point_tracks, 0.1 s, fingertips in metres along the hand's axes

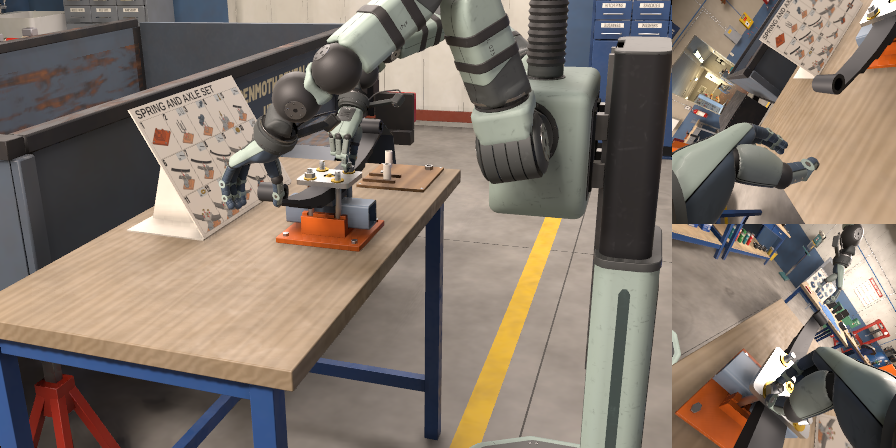R 26 -119 1653, 2 95 31, -43 29 -86, 6, tips 12 26 104, 13 52 105, 6 37 54, -8 35 48. L -120 -32 1255, 3 94 34, 82 17 -55, 40, tips 37 -22 103, 17 -75 105, 6 -75 107, -11 -74 102. Base. Camera 1388, -3 -94 -34
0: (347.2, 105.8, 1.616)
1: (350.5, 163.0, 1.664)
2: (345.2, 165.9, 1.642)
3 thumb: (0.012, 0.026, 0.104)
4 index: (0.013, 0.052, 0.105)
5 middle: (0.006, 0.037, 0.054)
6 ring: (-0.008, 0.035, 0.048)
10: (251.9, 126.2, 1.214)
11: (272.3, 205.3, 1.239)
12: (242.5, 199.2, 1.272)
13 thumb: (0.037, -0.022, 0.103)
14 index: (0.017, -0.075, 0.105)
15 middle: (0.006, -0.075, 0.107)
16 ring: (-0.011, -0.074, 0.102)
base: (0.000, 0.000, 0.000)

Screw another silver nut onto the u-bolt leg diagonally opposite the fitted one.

0: (347.4, 105.9, 1.617)
1: (350.1, 163.5, 1.662)
2: (346.0, 165.7, 1.645)
3 thumb: (0.012, 0.028, 0.103)
4 index: (0.013, 0.050, 0.105)
5 middle: (0.006, 0.036, 0.054)
10: (252.2, 125.9, 1.214)
11: (272.5, 205.1, 1.239)
12: (242.8, 199.0, 1.272)
14 index: (0.016, -0.074, 0.105)
15 middle: (0.006, -0.074, 0.107)
16 ring: (-0.011, -0.075, 0.103)
